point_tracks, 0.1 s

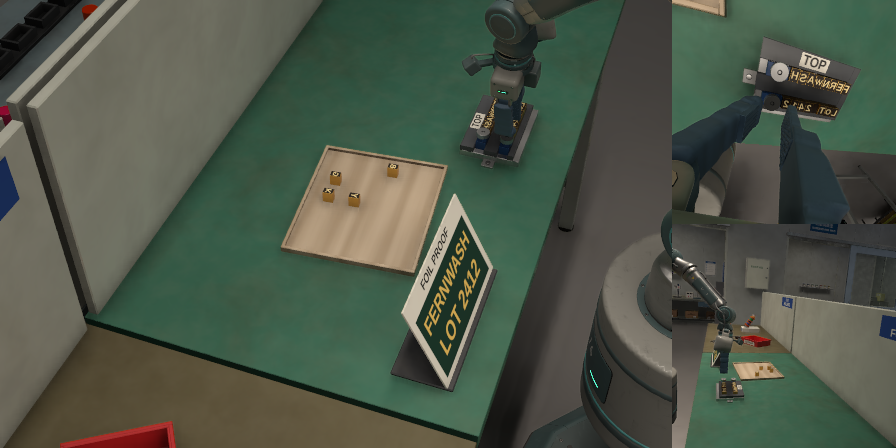R 315 -196 1809, 11 57 81, 37 -78 50, 27. Base. Camera 1225, -3 -71 -70
0: (512.0, 67.8, 1.711)
1: (506.1, 123.9, 1.797)
2: (513.6, 104.8, 1.821)
base: (0.000, 0.000, 0.000)

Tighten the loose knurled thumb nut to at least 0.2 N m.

0: (515.0, 49.6, 1.678)
1: (507.4, 111.0, 1.757)
2: (515.2, 91.5, 1.786)
